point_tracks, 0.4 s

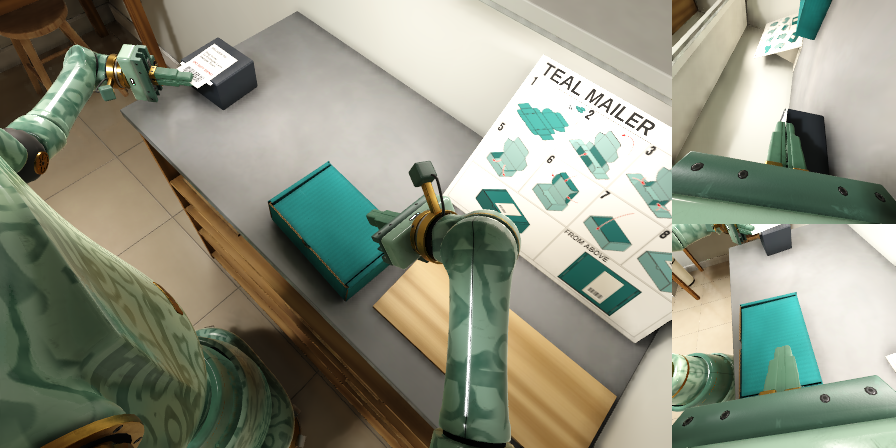R 64 -9 622, -48 -17 86, 76 -57 31, 0. L -318 -310 835, 100 9 5, -8 47 88, 0. Base. Camera 675, 4 -48 -88
0: (426.8, 231.9, 0.519)
1: (370.7, 220.8, 0.619)
2: (379.8, 213.7, 0.625)
10: (128.7, 72.1, 0.829)
11: (187.2, 81.7, 0.844)
12: (184.8, 74.2, 0.826)
base: (0.000, 0.000, 0.000)

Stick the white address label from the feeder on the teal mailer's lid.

0: (426.7, 231.8, 0.519)
1: (370.7, 220.8, 0.619)
2: (379.8, 213.7, 0.625)
10: (120.7, 57.4, 0.796)
11: (181.9, 67.9, 0.811)
12: (179.4, 59.9, 0.794)
